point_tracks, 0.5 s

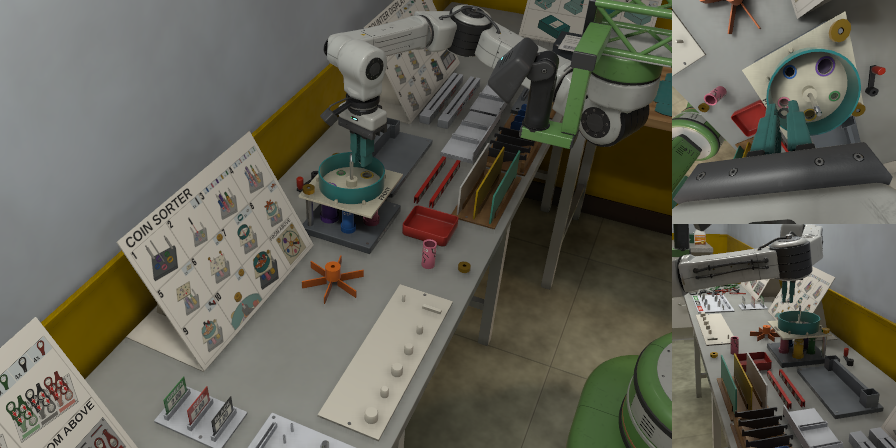R 57 -144 1613, 1 79 62, -74 -41 54, 14. Base. Camera 1098, -1 -78 -62
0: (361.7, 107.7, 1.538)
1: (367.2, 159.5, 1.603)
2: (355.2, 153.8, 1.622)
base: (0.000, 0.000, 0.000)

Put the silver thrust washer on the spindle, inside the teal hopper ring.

0: (352.2, 96.2, 1.571)
1: (356.8, 146.8, 1.638)
2: (347.2, 142.3, 1.653)
